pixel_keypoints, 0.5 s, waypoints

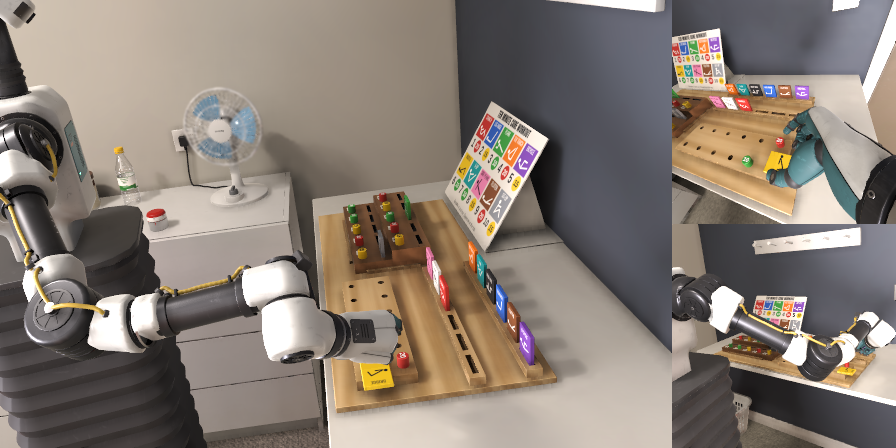R 54 181 953, 4 37 93, 99 -15 1, 42, tips 15 8 124, 15 86 126, 6 44 75, -10 40 66, -21 39 59. Base. Camera 1574, -12 -91 -39

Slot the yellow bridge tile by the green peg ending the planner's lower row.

R536642503516670502553662503t501500500i500500500m500500500r500500500l500500500 B502500500
